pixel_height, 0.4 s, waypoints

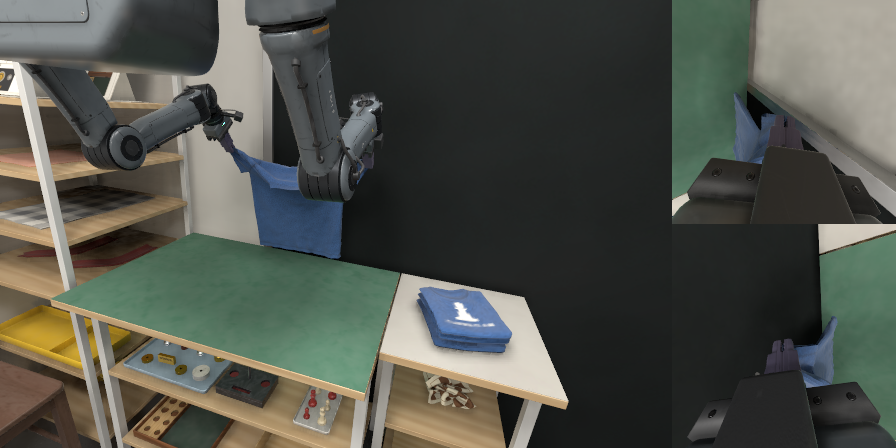R 114 158 1053, 19 78 60, -24 63 -74, 3. L -367 159 1203, 19 78 59, 24 -62 75, 3. Base. Camera 571, 2 33 94, 100 -7 0

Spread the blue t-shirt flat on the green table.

R363180365494500502497 L220162365495500502497 B500500500
